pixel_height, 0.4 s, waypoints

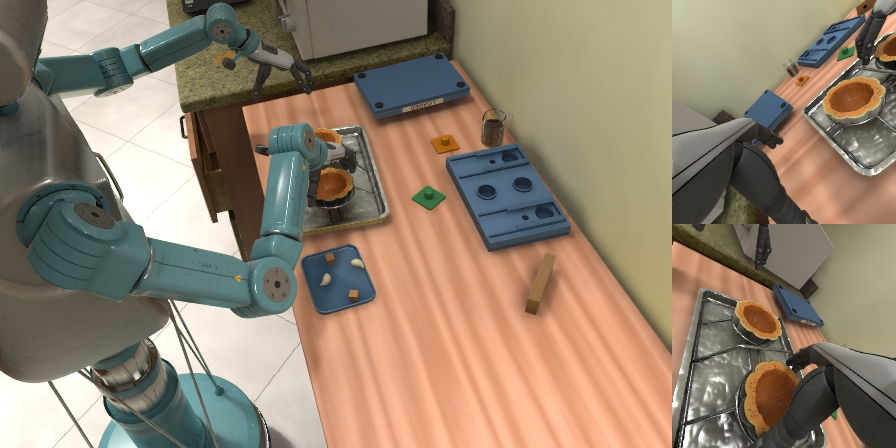R -92 911 980, 0 100 0, 59 0 81, 96, tips 17 -18 120, 21 111 121, 4 111 123. L -205 868 1263, 0 100 0, -98 0 -18, 96, tips 15 17 120, 21 -107 124, 4 -111 123. Base. Camera 969, -6 72 69, 100 9 0

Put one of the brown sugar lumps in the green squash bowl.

R330182063t499501500i500500500m501500500 Lt501500500i500497498m500500500 B500500500
